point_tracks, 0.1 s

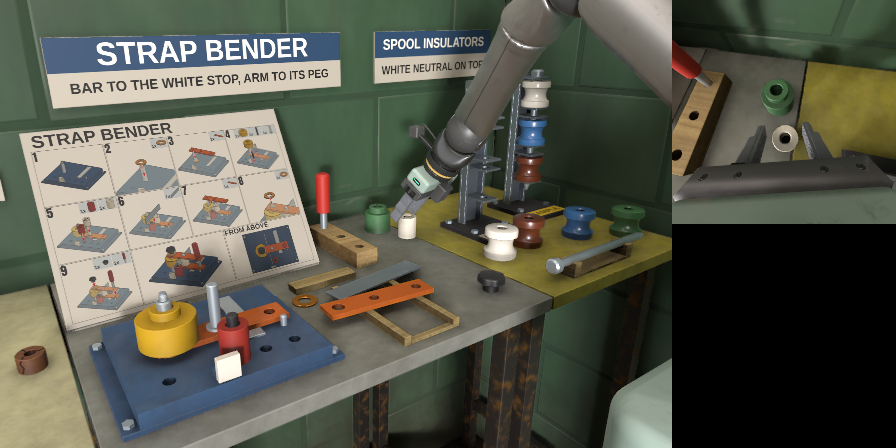R 145 -27 1124, -42 63 65, 68 -26 69, 51. Camera 404, -2 -94 -33
0: (435.7, 170.0, 1.046)
1: (394.2, 214.3, 1.100)
2: (414.2, 206.0, 1.149)

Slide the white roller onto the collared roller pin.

0: (434.5, 175.9, 1.051)
1: (393.3, 219.6, 1.105)
2: (413.2, 211.2, 1.154)
